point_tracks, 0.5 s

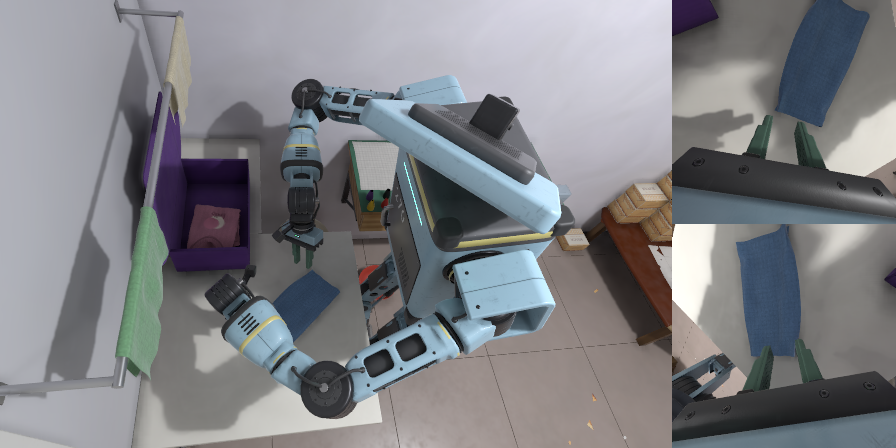R -97 110 1174, -3 83 56, -86 -31 41, 32. L -219 244 1064, 10 43 90, 86 41 -30, 32. Base. Camera 1139, 13 -55 -82
0: (301.3, 226.8, 1.107)
1: (309.4, 263.4, 1.164)
2: (295.0, 257.3, 1.185)
10: (238.3, 303.5, 0.957)
11: (260.5, 319.4, 1.057)
12: (245.0, 310.1, 1.072)
base: (0.000, 0.000, 0.000)

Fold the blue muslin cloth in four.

0: (292.9, 230.9, 1.079)
1: (303.4, 265.3, 1.147)
2: (285.1, 262.2, 1.155)
10: (246.9, 323.8, 0.921)
11: (267.8, 329.6, 1.032)
12: (247.5, 325.2, 1.037)
